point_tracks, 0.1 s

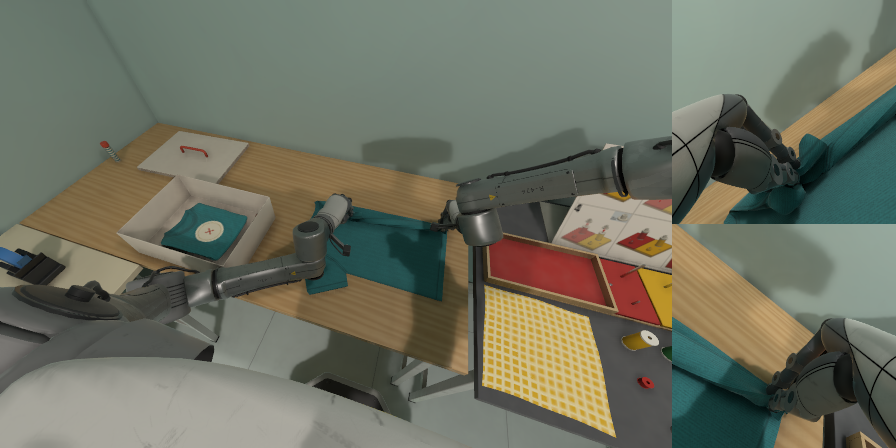R 335 7 786, 4 47 88, 24 -86 45, 0, tips 17 44 135, 26 55 136, 5 56 136, -11 52 132. L 34 -29 803, 22 14 97, -34 94 -6, 0, tips 18 -46 135, 26 -56 136, 3 -53 135, -11 -51 131. Base. Head 18 52. Camera 655, 0 -61 -79
0: (457.7, 204.5, 0.680)
1: (442.7, 227.9, 0.782)
2: (443.0, 222.4, 0.791)
3: (0.017, 0.044, 0.135)
4: (0.026, 0.055, 0.136)
5: (0.005, 0.056, 0.136)
6: (-0.011, 0.052, 0.132)
10: (337.9, 205.9, 0.687)
11: (344.6, 216.7, 0.802)
12: (346.7, 210.8, 0.804)
13: (0.018, -0.046, 0.135)
14: (0.026, -0.056, 0.136)
15: (0.003, -0.053, 0.135)
16: (-0.011, -0.051, 0.131)
base: (0.000, 0.000, 0.000)
head: (0.313, 0.906)

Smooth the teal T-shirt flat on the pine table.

0: (457.6, 204.4, 0.681)
1: (442.7, 228.2, 0.782)
2: (443.0, 222.6, 0.791)
3: (0.023, 0.084, 0.113)
4: (0.019, 0.033, 0.124)
5: (0.006, 0.045, 0.129)
6: (-0.011, 0.054, 0.132)
10: (337.9, 205.8, 0.687)
11: (344.5, 216.6, 0.803)
12: (346.7, 210.7, 0.804)
13: (0.024, -0.091, 0.109)
14: (0.018, -0.028, 0.122)
15: (0.006, -0.042, 0.128)
16: (-0.011, -0.051, 0.132)
